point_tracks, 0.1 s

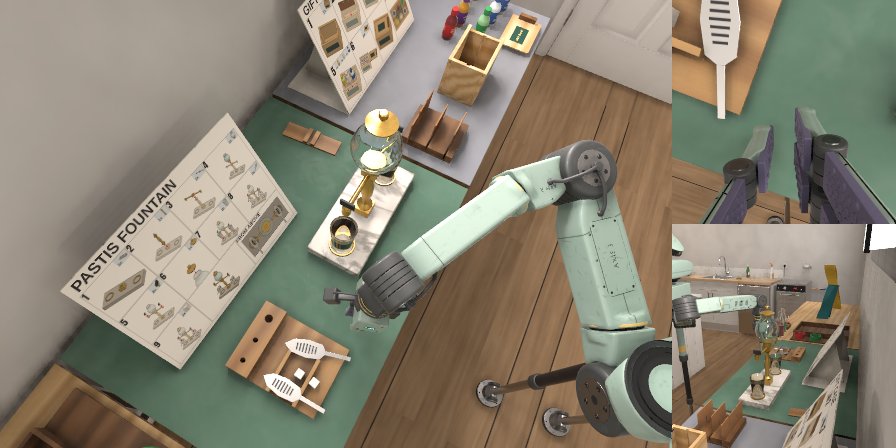R 41 185 882, -17 41 90, 13 -89 43, 15. Base. Camera 961, 4 -44 -90
0: (371.1, 302.6, 0.774)
1: (355.3, 327.1, 0.874)
2: (357.2, 309.5, 0.890)
base: (0.000, 0.000, 0.000)

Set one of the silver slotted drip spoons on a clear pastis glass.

0: (351.4, 326.5, 0.765)
1: (341.2, 349.0, 0.866)
2: (344.4, 331.1, 0.881)
